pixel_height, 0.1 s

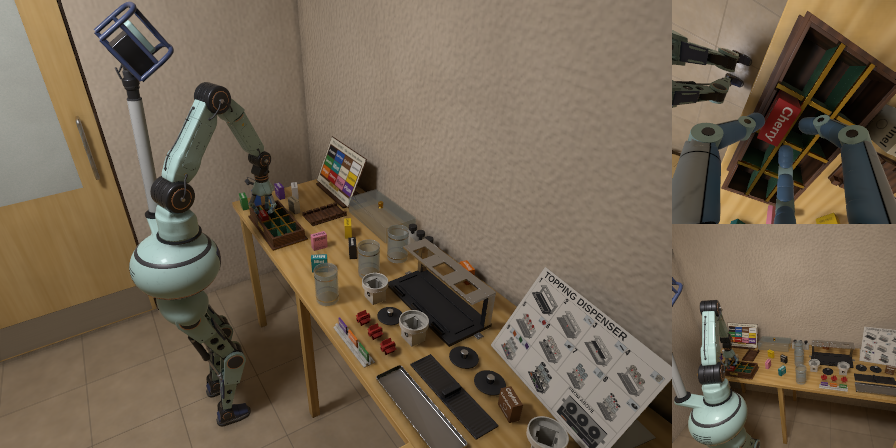R -367 1040 1831, -4 100 1, 90 3 43, 41, tips 0 -34 146, 22 15 145, -21 15 145. Base. Camera 1130, -2 53 85, 100 5 0

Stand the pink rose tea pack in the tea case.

R267205118499526499506t500501500i504501501m494502501 B500500500
